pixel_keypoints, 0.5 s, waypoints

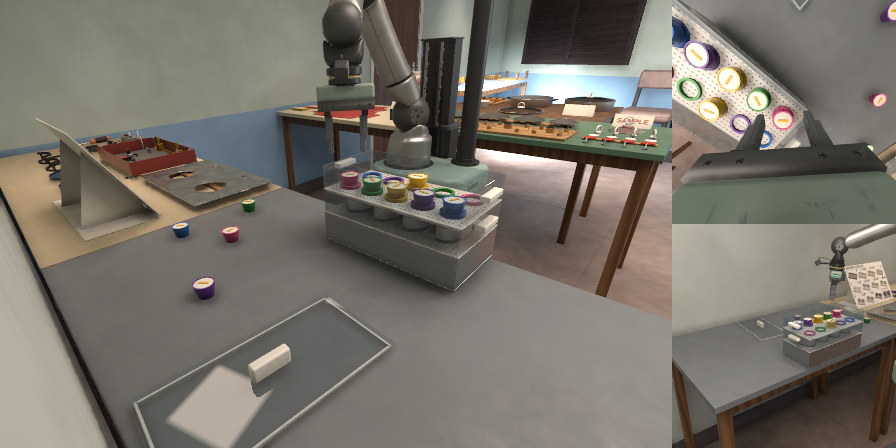R 23 -160 737, 5 94 35, -100 5 1, 55. Base. Camera 405, -4 -90 -43

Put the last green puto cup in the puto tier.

R439309661460386658429387658 B500500500
